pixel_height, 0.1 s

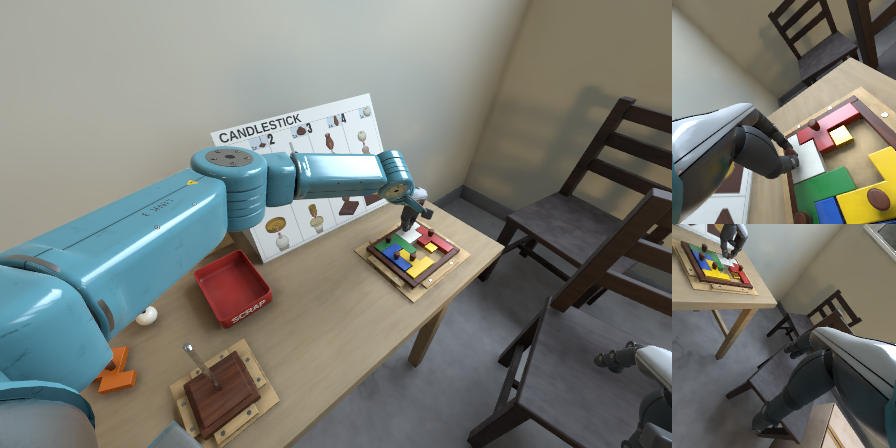R 340 394 105, 0 100 0, 45 0 89, 96, tips 15 -12 123, 21 106 124, 4 106 125. L 181 474 521, 3 100 2, -62 4 -78, 3, tips 16 -33 124, 17 -57 126, 7 -45 63. Base. Head 30 42. Camera 515, 0 67 74, 100 0 0

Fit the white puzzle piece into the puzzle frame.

L408223041500501500497t501497499i501504499m500500500
